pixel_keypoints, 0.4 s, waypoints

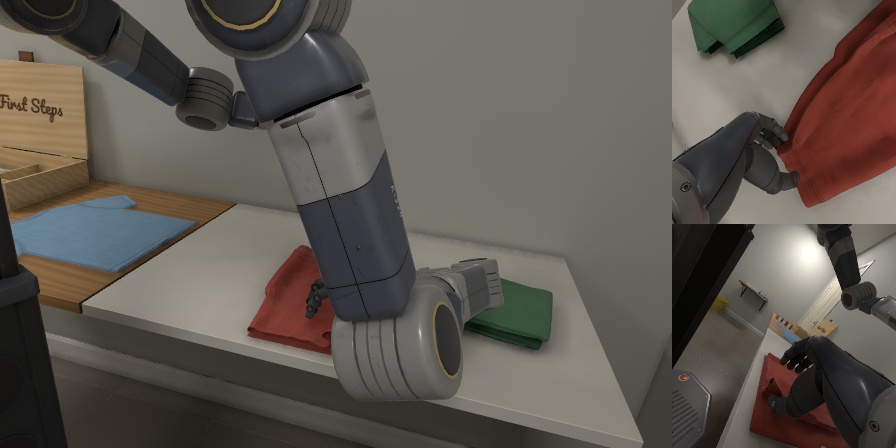R -11 159 720, -59 68 43, -76 -65 -2, 51, tips 15 14 124, 21 80 125, 4 79 125, -13 80 122, -28 82 109. L 6 49 981, -59 68 43, -76 -65 -2, 50, tips 15 -14 124, 21 -79 126, 4 -80 126, -13 -80 122, -27 -82 109. Base. Camera 462, 7 -93 -37

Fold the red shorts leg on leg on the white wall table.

R579546442560658436522610475t500500500i500500500m500500500r500500500l500500500 L553451464513507478542536459t499501499i500500500m500499500r500500500l500500500 B500500500
